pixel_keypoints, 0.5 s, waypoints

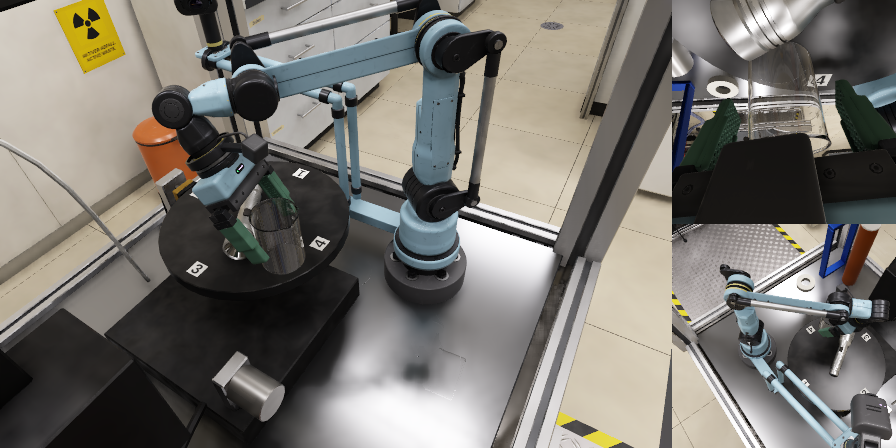R -93 9 652, 50 72 47, 33 -67 67, 94. Camera 694, -8 -73 -68

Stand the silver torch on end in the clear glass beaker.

R367354438
